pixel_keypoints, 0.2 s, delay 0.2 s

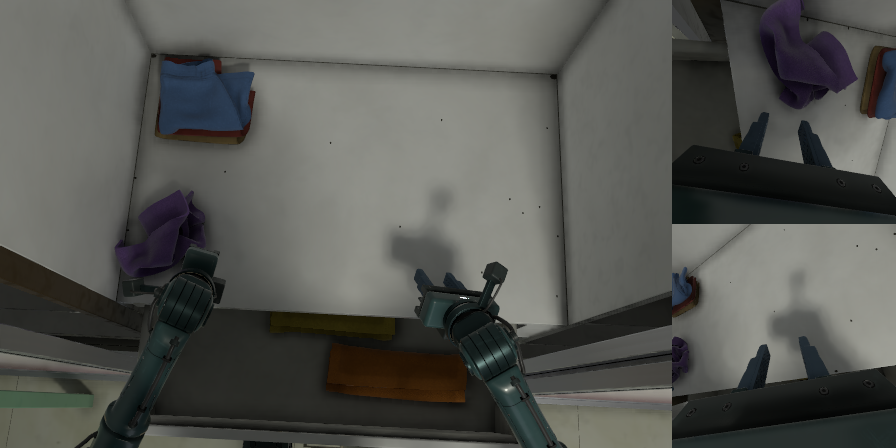R 161 90 1052, -20 -38 90, 95 14 27, 42. L -226 77 1083, -11 -16 98, 30 -95 -12, 42. Base. Camera 1916, 1 -27 -96

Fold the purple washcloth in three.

L348583511359538511357588510 B500500500
